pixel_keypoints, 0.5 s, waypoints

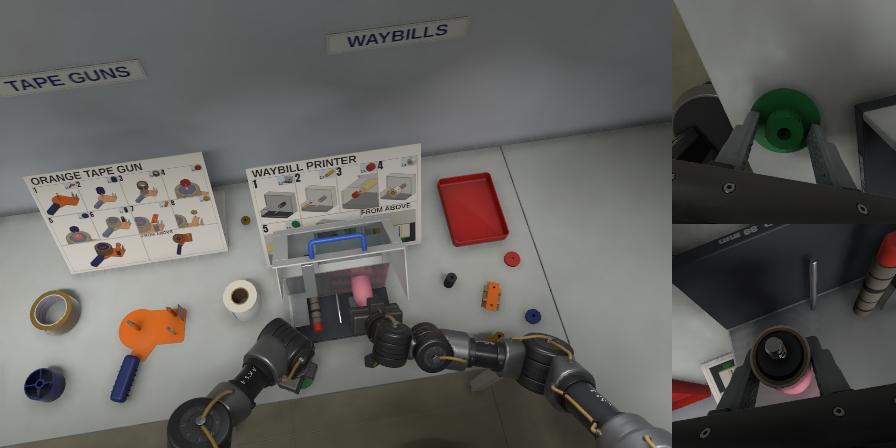R 66 183 1221, -22 -27 94, -98 7 -21, 45. L -85 360 1242, 3 43 90, 33 -85 40, 50. Camera 1293, -2 -43 -90

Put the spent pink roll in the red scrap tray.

R542657495540620494515624496 L455701472468694475454734477
